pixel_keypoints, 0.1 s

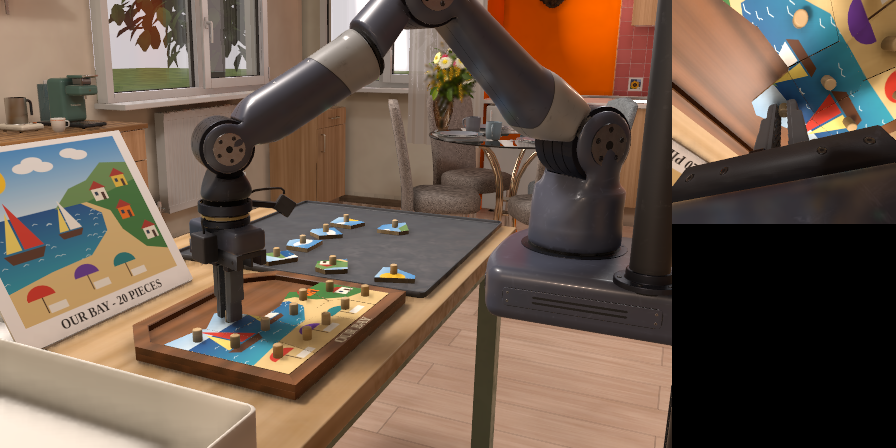R -143 116 926, 0 97 26, 68 19 -71, 11. Base. Camera 376, 0 -97 -24

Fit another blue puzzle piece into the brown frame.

R390498500383619508404634493 B500500500
